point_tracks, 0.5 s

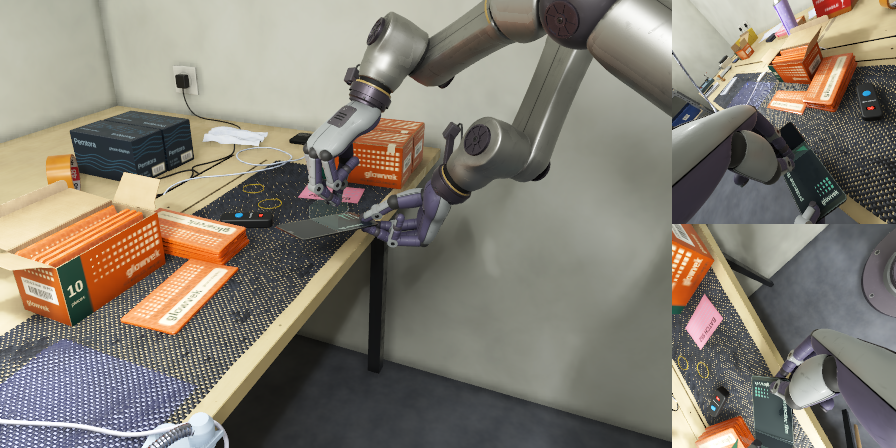R 57 -2 928, -94 16 29, 32 70 64, 0, tips 23 45 136, 23 60 138, 5 51 135, -11 28 71. L -4 -46 880, 6 88 48, 81 -32 49, 0, tips 17 -46 136, 23 -57 137, 5 -56 136, -11 -28 71. Camera 469, 0 -89 -45
0: (439.5, 210.0, 0.892)
1: (366.9, 217.8, 0.921)
2: (370.2, 226.0, 0.934)
3: (0.023, 0.045, 0.136)
4: (0.023, 0.060, 0.138)
5: (0.005, 0.051, 0.135)
6: (-0.011, 0.028, 0.071)
10: (328.0, 121.9, 0.823)
11: (337.8, 192.5, 0.885)
12: (327.6, 196.2, 0.875)
13: (0.017, -0.046, 0.136)
14: (0.023, -0.057, 0.137)
15: (0.005, -0.056, 0.136)
16: (-0.011, -0.028, 0.071)

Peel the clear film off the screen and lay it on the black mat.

0: (435.1, 203.0, 0.922)
1: (366.0, 222.9, 0.930)
2: (369.1, 229.8, 0.945)
3: (0.019, 0.079, 0.117)
4: (0.021, 0.037, 0.127)
5: (0.005, 0.040, 0.127)
10: (327.3, 140.3, 0.810)
11: (338.4, 207.0, 0.880)
12: (330.6, 212.7, 0.868)
13: (0.019, -0.078, 0.119)
14: (0.021, -0.036, 0.127)
15: (0.005, -0.040, 0.127)
